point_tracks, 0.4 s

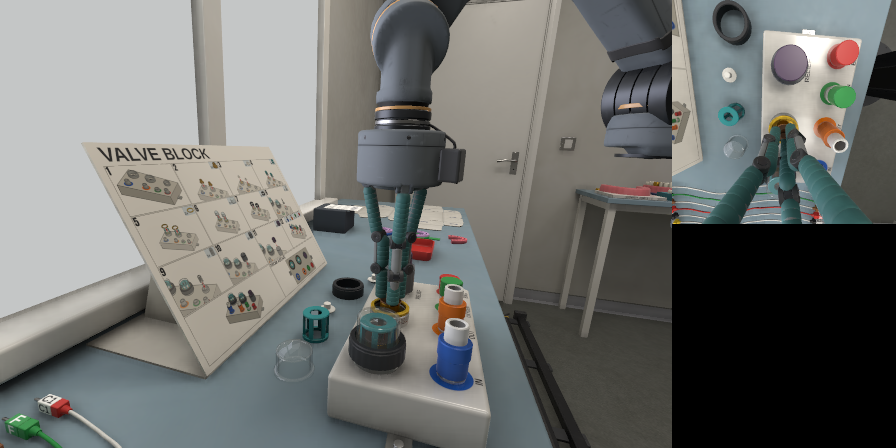R 71 86 430, -2 97 22, 87 -9 48, 11. Camera 269, 3 -97 -22
0: (396.3, 197.3, 0.403)
1: (380.8, 291.7, 0.423)
2: (399.6, 287.3, 0.438)

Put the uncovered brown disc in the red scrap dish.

0: (398.5, 172.0, 0.409)
1: (383.4, 265.8, 0.430)
2: (401.3, 263.4, 0.441)
